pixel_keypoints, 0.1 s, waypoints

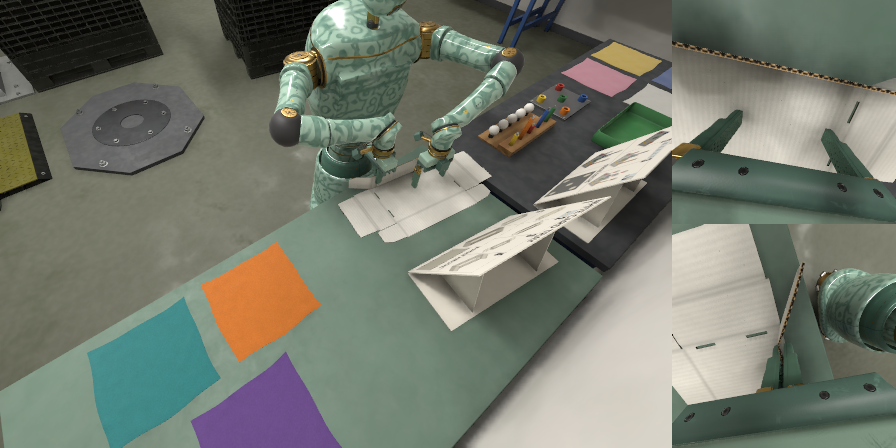R 143 -156 1050, -1 57 82, -47 -73 50, 2. L 326 -161 1072, 0 57 82, 89 -38 26, 110. Base. Camera 818, 0 -57 -82

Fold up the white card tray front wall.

R545393501541434504539430499 L601392499607421499576439499 B500501500
